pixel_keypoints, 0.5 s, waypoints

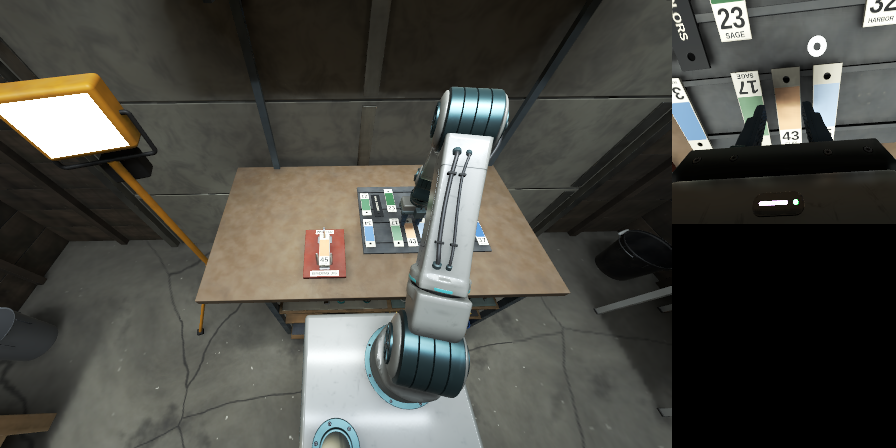R 281 -8 917, -1 59 81, 100 -1 2, 44. Base. Camera 795, 0 -59 -81

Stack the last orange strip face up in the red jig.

R579463550562493545578492545 B500500500
